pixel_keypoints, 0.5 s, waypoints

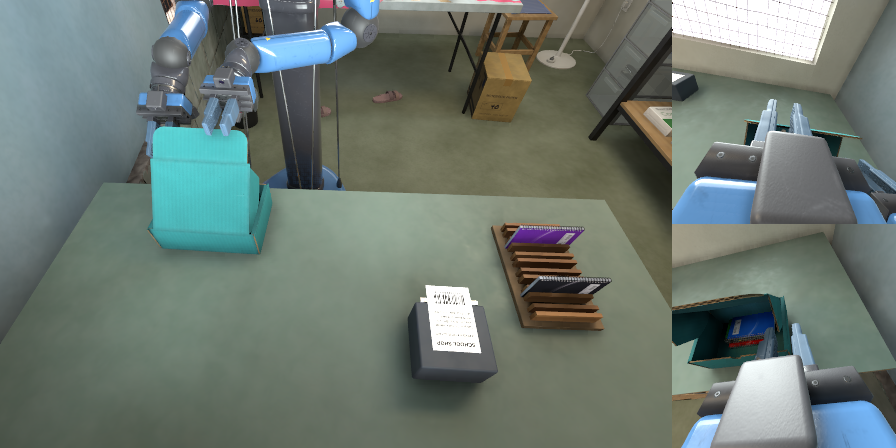R -373 -153 703, -4 99 -14, -100 -4 1, 24. L -223 -184 620, -6 84 -54, -100 -6 3, 22. Base. Camera 1455, 1 -60 -80

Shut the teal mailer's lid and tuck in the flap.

R284316427304401456280404433 L398297517374355522395356521 B500500500
